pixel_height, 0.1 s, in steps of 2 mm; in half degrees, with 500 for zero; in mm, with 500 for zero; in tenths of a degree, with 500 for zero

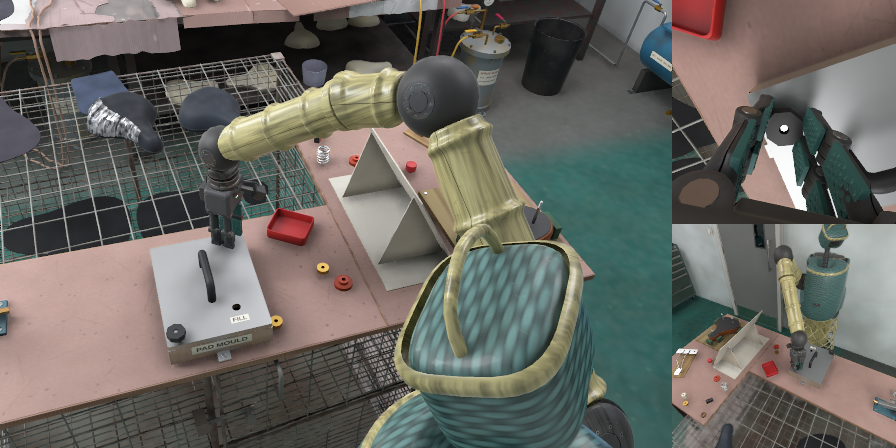R -171 950 945, -1 100 0, -28 0 -96, 31. Base. Camera 1906, 5 69 72, 100 -7 0

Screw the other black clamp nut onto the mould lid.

R226231479500500500491 B500500500
